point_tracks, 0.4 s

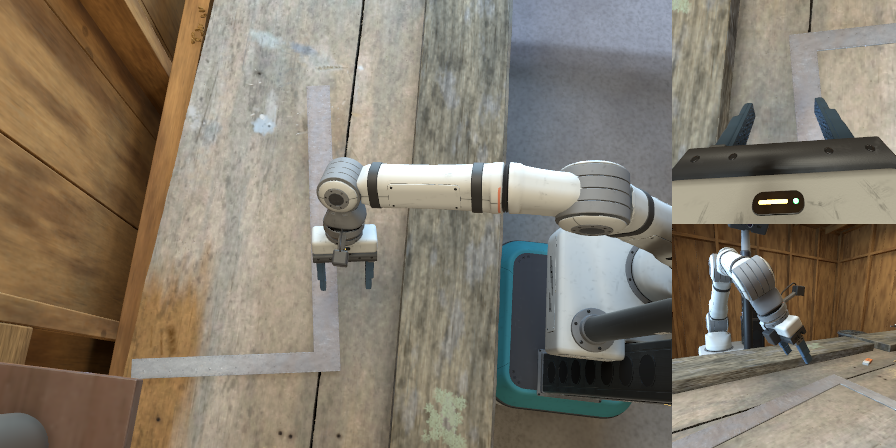R 18 107 1082, 3 75 66, -100 4 1, 72. Camera 1175, -1 -25 -97
0: (343.1, 232.4, 1.003)
1: (369.7, 280.0, 1.081)
2: (319.8, 281.7, 1.082)

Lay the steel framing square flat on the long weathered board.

0: (328.0, 243.2, 1.017)
1: (355.1, 288.4, 1.097)
2: (305.9, 290.5, 1.098)
